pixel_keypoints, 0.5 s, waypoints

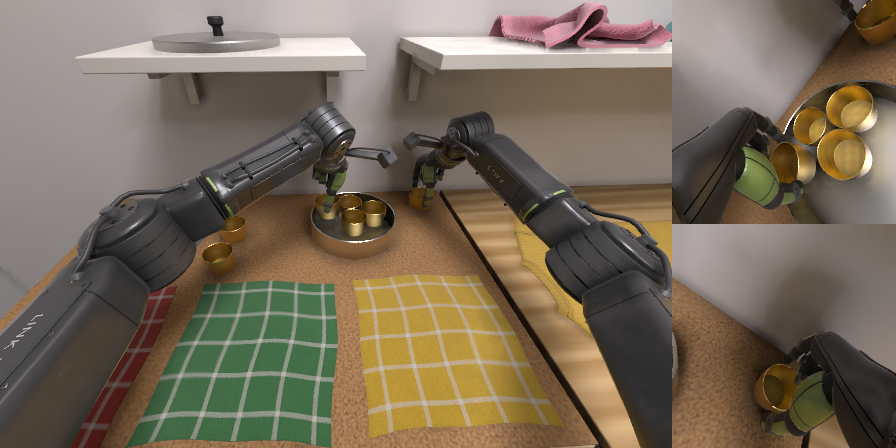R 218 -81 721, -5 79 61, -6 -61 79, 48, tips 15 4 124, 15 90 125, 6 44 74, -10 40 66, -22 39 59. L -12 -57 640, -17 75 64, -17 62 -77, 33, tips 15 -14 124, 16 -79 125, 6 -45 63, -10 -42 56, -22 -42 51. Base. Head -3 38. Camera 1223, 0 -79 -62

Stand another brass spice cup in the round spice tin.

R594386501586462505579443497t500500500i500500500m500500500r500500499l500500500 L504393505494472511496458493t501485498i500514498m500500500r500499500l501500500 B500500500
